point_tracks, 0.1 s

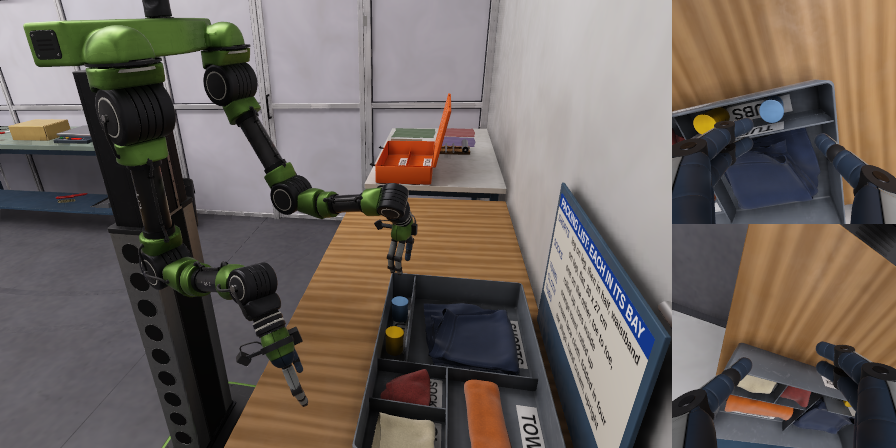R -79 331 901, 29 83 47, -29 -40 87, 69, tips 0 -44 145, 12 42 147, -12 43 147. L 197 115 1292, 4 91 42, 52 -38 77, 67, tips 0 43 145, 12 -41 146, -12 -41 147. Base. Camera 849, -5 -90 -42
0: (276.4, 341.7, 0.845)
1: (301.7, 398.3, 0.863)
2: (292.5, 367.5, 0.940)
3: (0.000, -0.044, 0.145)
4: (0.012, 0.042, 0.147)
5: (-0.012, 0.043, 0.147)
10: (401.9, 225.2, 1.241)
11: (406.8, 255.3, 1.325)
12: (395.1, 268.4, 1.258)
13: (0.000, 0.043, 0.145)
14: (0.012, -0.041, 0.146)
15: (-0.012, -0.041, 0.147)
base: (0.000, 0.000, 0.000)

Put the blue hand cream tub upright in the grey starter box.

0: (276.5, 341.7, 0.845)
1: (301.7, 398.4, 0.863)
2: (292.6, 367.5, 0.940)
3: (0.000, -0.043, 0.145)
4: (0.012, 0.043, 0.147)
5: (-0.012, 0.043, 0.146)
10: (403.2, 217.1, 1.245)
11: (410.1, 248.1, 1.325)
12: (394.1, 259.6, 1.266)
15: (-0.012, -0.042, 0.147)
